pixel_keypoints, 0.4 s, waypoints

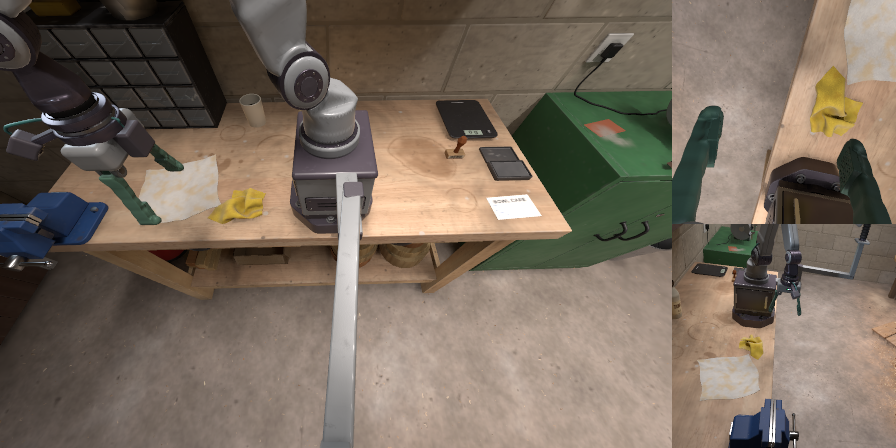R -297 -58 381, 0 51 86, -3 -86 51, 100. Camera 1410, 0 -51 -86

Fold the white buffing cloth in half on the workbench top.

R269350558321467574337416515
